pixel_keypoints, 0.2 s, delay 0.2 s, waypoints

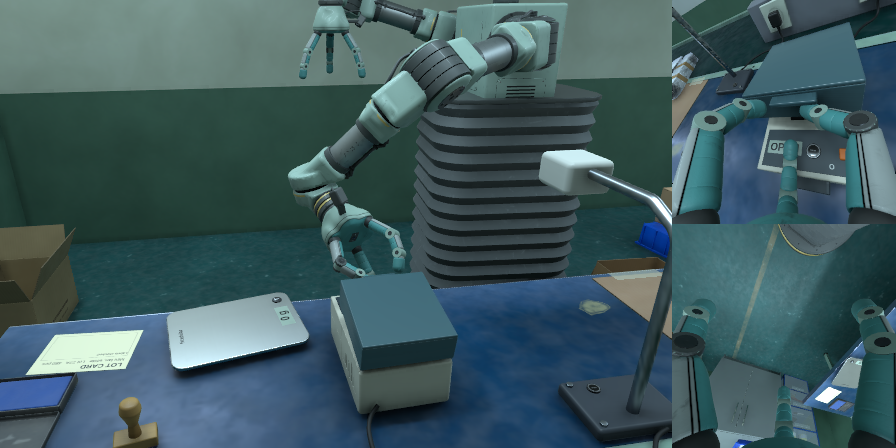R -11 -380 1234, 1 93 38, 7 38 -92, 142, tips 0 -82 147, 71 41 147, -71 41 147. L 73 84 777, 49 68 -55, -82 14 -55, 49, tips 0 28 146, 26 -14 147, -37 -12 148. Camera 497, -1 -93 -38

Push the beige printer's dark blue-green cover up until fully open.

R495194500494267500498276500 L508498494525585492566567497t500502501i500500500m487499499
